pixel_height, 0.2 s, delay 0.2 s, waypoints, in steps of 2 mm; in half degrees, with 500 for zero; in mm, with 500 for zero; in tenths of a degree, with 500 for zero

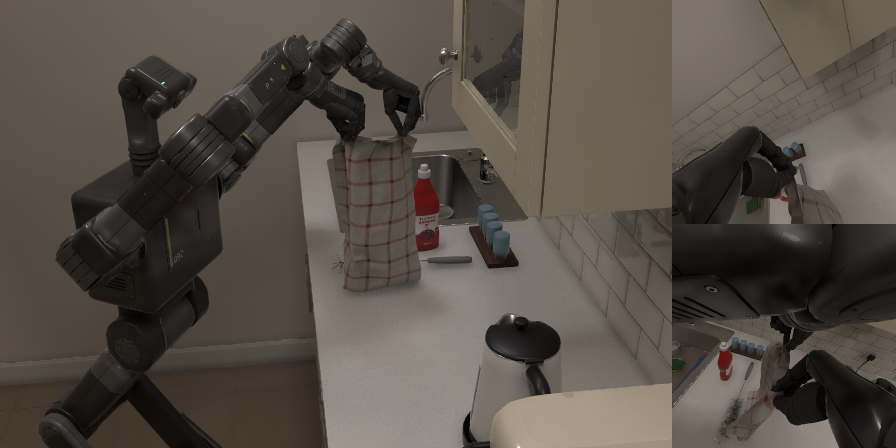R -1 566 1553, 3 94 33, 100 -1 -7, 0, tips 16 40 124, 25 52 126, 6 44 124, -10 43 56, -22 42 51. L 115 567 1564, 6 100 -4, -96 5 -28, 0, tips 14 -43 124, 23 -46 124, 6 -53 126, -10 -43 56, -22 -42 51. Base. Camera 1875, -2 45 90, 100 4 0

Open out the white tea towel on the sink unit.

R354202599492499502500t504534481i493480490m498485490r500499501l501499501 L411198599493504502500t506466481i495516492m498519489r500500500l500500500 B500501499
